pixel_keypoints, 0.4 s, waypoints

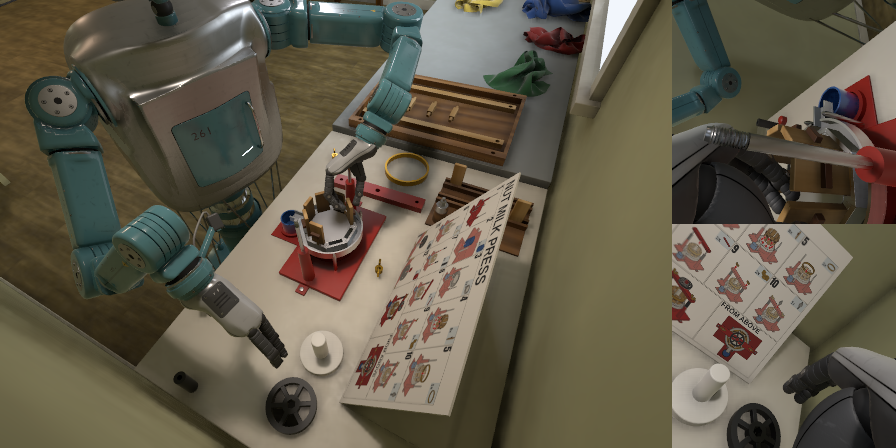R -133 178 572, 6 63 78, 79 44 -42, 96, tips 15 -12 123, 21 105 125, 4 106 125. L 27 -48 774, 14 89 43, 96 -22 15, 19, tips 15 -30 124, 21 -64 125, 4 -63 125. Base. Camera 1482, -6 -63 -78

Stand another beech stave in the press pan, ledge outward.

R396611500395634498442693502t500500500i500501499m500500500 L505366465524444473507453469t500500500i500500500m499500500 B500500500
